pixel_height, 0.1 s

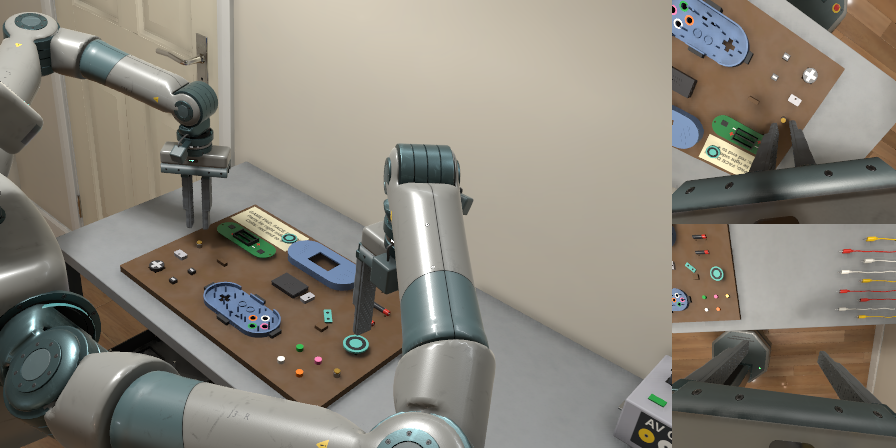R 119 667 747, 0 100 0, 59 0 -81, 128. L -225 868 1345, 0 100 0, -100 0 6, 21. Base. Camera 945, 3 54 84, 100 -6 0

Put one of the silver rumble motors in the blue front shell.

L197221075 B500500500
